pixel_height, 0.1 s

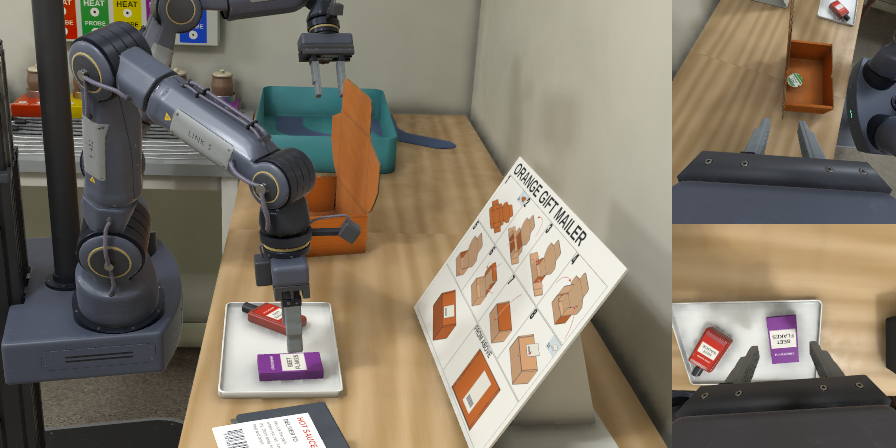R -41 605 1121, 7 100 1, 14 0 -99, 72. L 3 440 1860, 13 83 -54, -97 -1 -25, 40. Base. Camera 677, 1 37 93, 100 -3 0

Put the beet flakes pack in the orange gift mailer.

R291332065 L329090237 B500500500
